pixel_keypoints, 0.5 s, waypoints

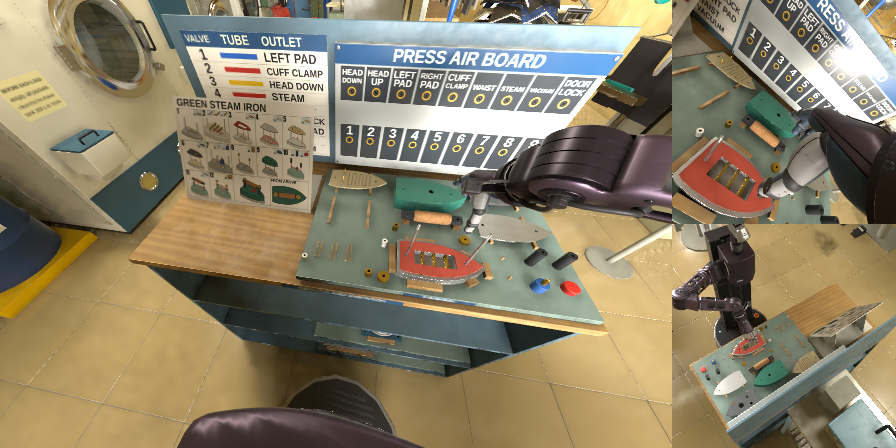R 244 -25 426, 0 62 78, 17 -77 62, 81, tips 13 -2 104, 20 110 92, 4 87 98, -11 78 93, -23 68 81. Base. Head 14 50. Camera 516, 0 -65 -76

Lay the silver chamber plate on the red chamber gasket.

R705403673673500644659451628t500499500i500503497m499516501r499514503l499511503 B500500500
